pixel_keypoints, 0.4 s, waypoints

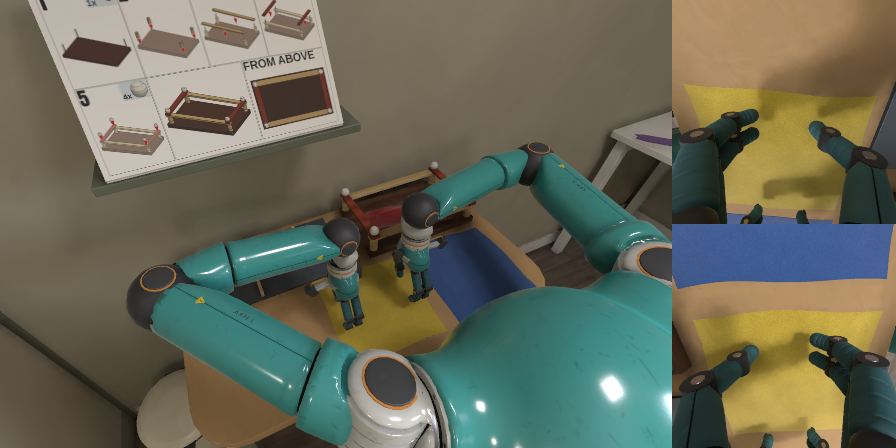R 176 145 823, 5 73 68, 38 61 -69, 55, tips 0 -37 146, 12 36 146, -12 36 147. L 19 196 779, 5 73 68, -39 -61 69, 55, tips 0 37 146, 12 -36 146, -12 -36 147. Base. Camera 719, -3 -72 -69

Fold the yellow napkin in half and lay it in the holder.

R576540506562571508580608502t500500500i500500500m500500500 L506579506500607508515649502t500500500i500500500m500500500 B500500500
